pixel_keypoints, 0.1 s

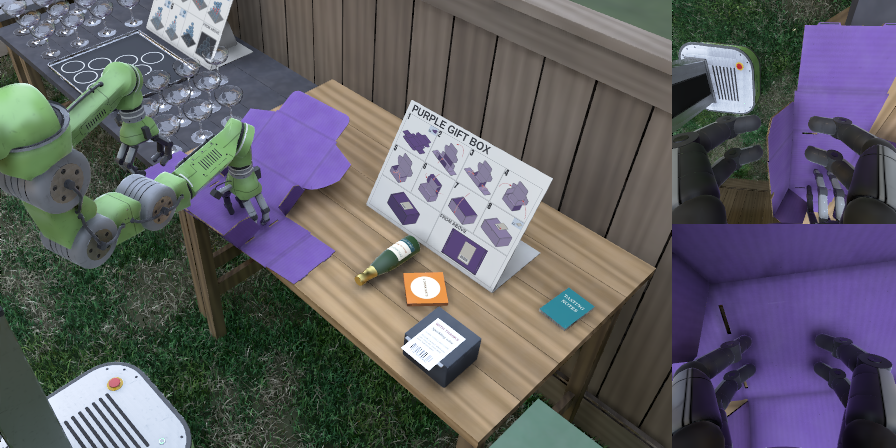R -230 -21 1816, 1 72 70, -68 -51 53, 69, tips 19 -43 145, 18 42 145, -18 43 145, -18 -43 145. L -485 -142 1831, 11 81 57, 68 -48 56, 46, tips 18 31 131, 18 -31 131, -18 -31 131, -18 31 131. Base. Camera 2033, 0 -72 -69

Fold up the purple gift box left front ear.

R406442506422509504399481507t500500500i500511502m500501500r500500502 L298382514325429516302450516t500500501i500500500m500500500r500500500 B500500500
